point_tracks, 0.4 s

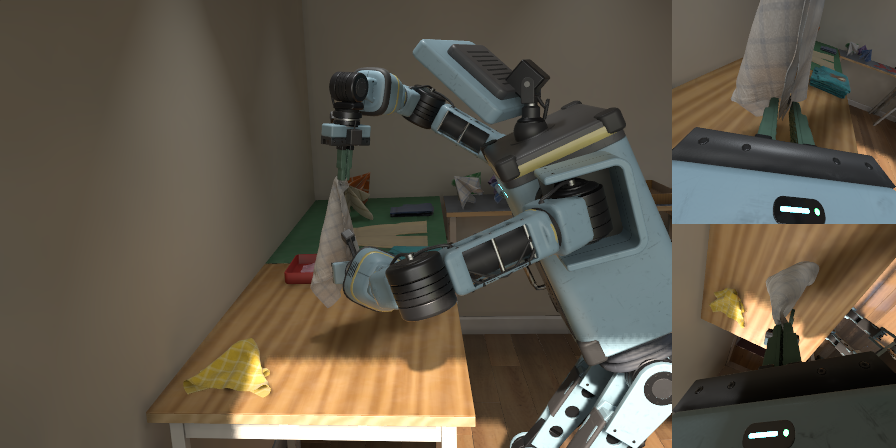R 18 -117 1562, -6 98 21, 84 -7 54, 2. L 35 106 1568, -13 -1 99, 99 -10 13, 17. Base. Camera 1430, -6 -97 -22
0: (345.6, 124.0, 1.537)
1: (338.8, 174.4, 1.557)
2: (346.3, 174.1, 1.568)
10: (358.0, 270.7, 1.449)
11: (357.1, 266.0, 1.570)
12: (342.2, 267.6, 1.565)
base: (0.000, 0.000, 0.000)

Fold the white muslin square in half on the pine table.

0: (345.7, 123.8, 1.537)
1: (339.1, 174.3, 1.557)
2: (346.1, 174.0, 1.568)
10: (357.5, 270.8, 1.448)
11: (354.8, 266.3, 1.569)
12: (343.7, 267.5, 1.566)
